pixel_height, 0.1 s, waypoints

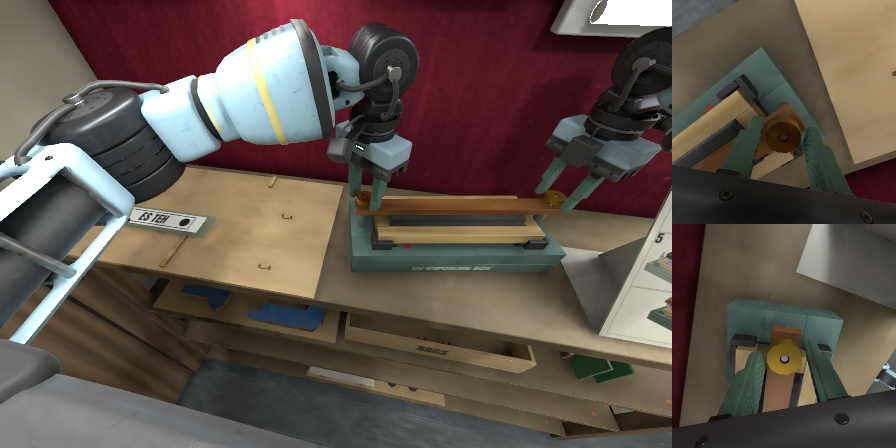R 395 294 344, 1 100 0, 36 -1 -93, 40. L 52 296 342, 0 100 -1, -66 0 75, 40. Base. Camera 432, 0 73 68, 100 0 0

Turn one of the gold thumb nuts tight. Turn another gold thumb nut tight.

R555194138500450500500 L364195137500452501501 B500500500
